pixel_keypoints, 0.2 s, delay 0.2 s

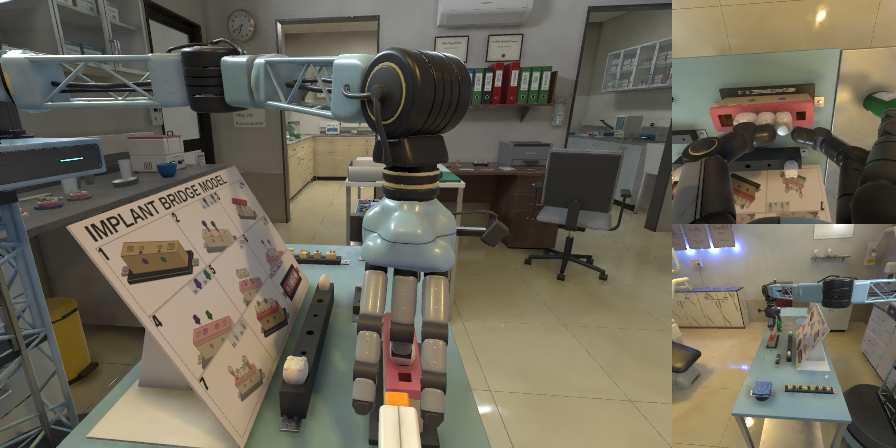R 82 137 437, 1 96 29, -22 29 -93, 17, tips 0 -21 158, 30 123 158, 0 19 160, -30 124 157. Camera 1224, -1 -96 -29

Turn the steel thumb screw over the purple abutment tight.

R571528502557653505576680500t500500500i500501498m500500500r500500500
